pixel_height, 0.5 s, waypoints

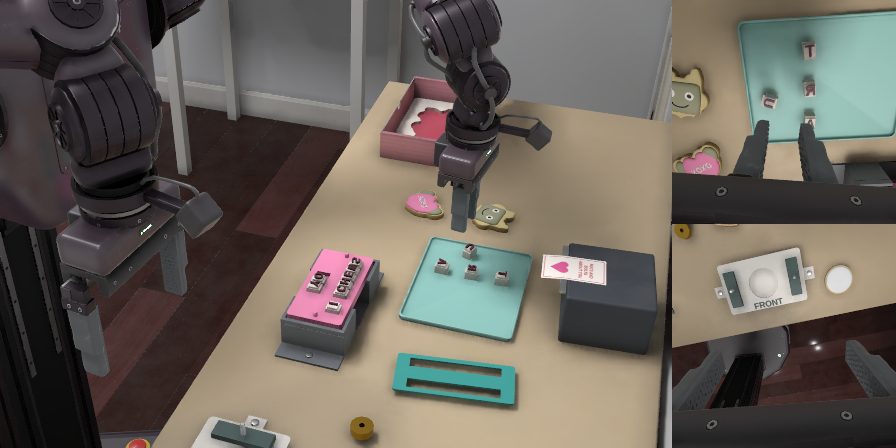R -179 543 629, 0 100 0, -43 0 -90, 110. L 176 712 1041, 0 100 0, -45 0 -89, 27. Base. Camera 795, 0 57 82, 100 0 0

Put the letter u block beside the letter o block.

R137317251 L472240034500525500500 B500500500
